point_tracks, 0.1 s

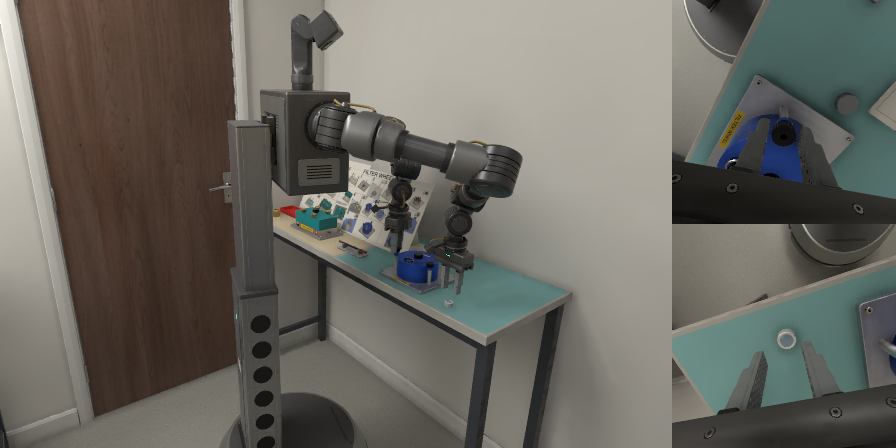R 342 189 1318, -1 96 29, -53 -26 81, 39. L 211 82 1544, -1 95 31, 55 -25 80, 32. Base. Camera 639, 1 -95 -30
0: (453.6, 248.5, 1.283)
1: (457.4, 290.1, 1.294)
2: (442.8, 282.7, 1.342)
10: (397.5, 213.6, 1.507)
11: (398.8, 244.4, 1.564)
12: (392.3, 248.8, 1.523)
base: (0.000, 0.000, 0.000)

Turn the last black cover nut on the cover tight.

0: (453.5, 248.6, 1.283)
1: (457.3, 290.2, 1.294)
2: (442.7, 282.8, 1.342)
10: (397.5, 213.7, 1.507)
11: (397.1, 245.1, 1.558)
12: (394.1, 248.1, 1.530)
